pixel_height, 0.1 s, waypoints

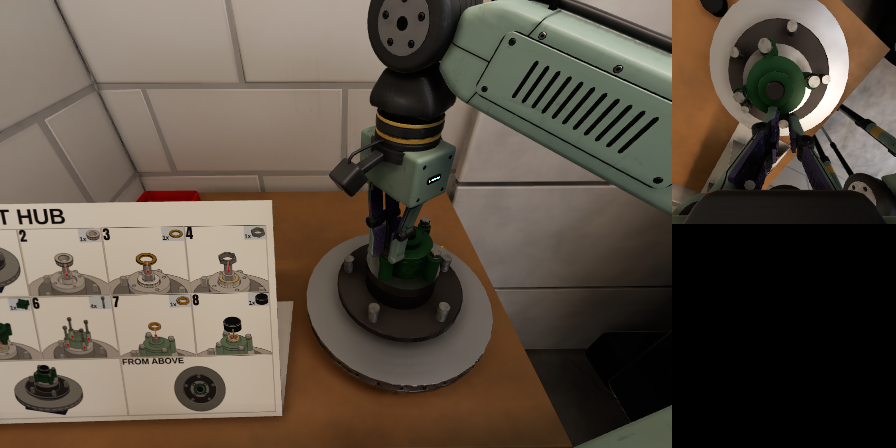R 70 280 290, 0 100 0, 56 0 -83, 12. Base. Camera 489, 0 65 76, 100 0 0

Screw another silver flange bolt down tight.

R389244209500486500510 B500500500
